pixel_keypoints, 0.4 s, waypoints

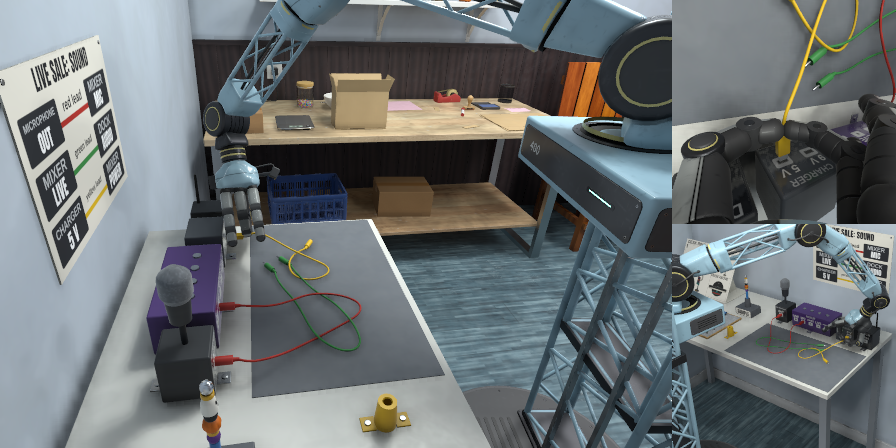R -210 26 1054, 18 98 1, 16 -2 -99, 0, tips 0 -12 158, 30 94 177, 0 8 161, -30 93 177. Base. Camera 572, 3 -88 -48

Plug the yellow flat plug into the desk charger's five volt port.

R399441499409515500409515500t500510494i500500499m500484489r500501499
